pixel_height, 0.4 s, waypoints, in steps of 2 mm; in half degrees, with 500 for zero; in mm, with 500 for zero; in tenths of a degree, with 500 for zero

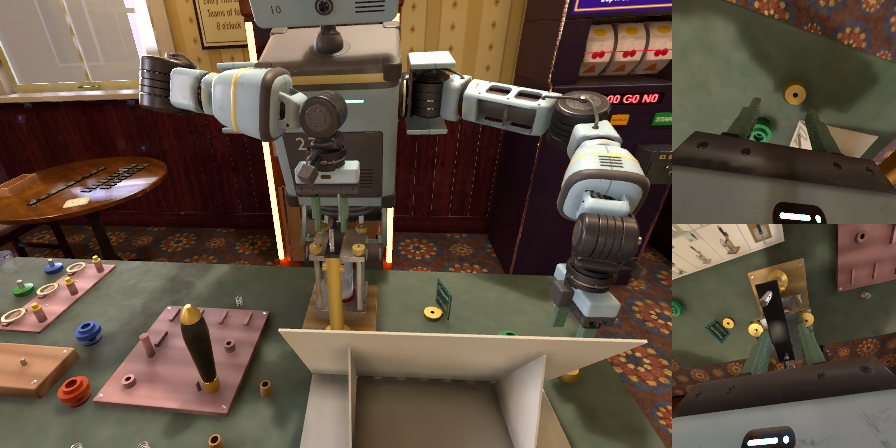R -25 329 614, 0 100 -1, -99 1 12, 38. L 400 508 484, 0 100 0, -7 0 -100, 62. Base. Camera 1346, -2 47 88, 100 5 0

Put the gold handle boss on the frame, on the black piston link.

R257219504 L573347412499486500500
